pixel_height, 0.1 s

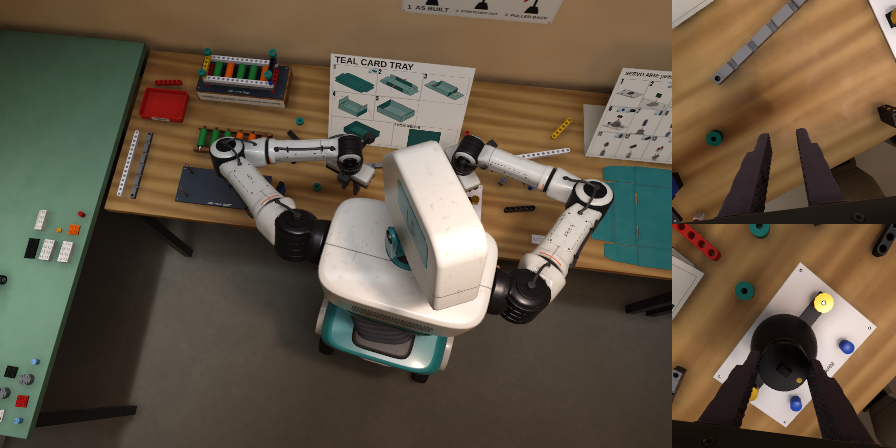R 289 1430 568, 1 100 1, 37 1 -93, 53. L -15 1405 564, 0 100 1, 86 1 -51, 28. Base. Camera 1524, -4 95 30, 100 4 0

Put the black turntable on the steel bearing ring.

R451188087500500500489 B500500500
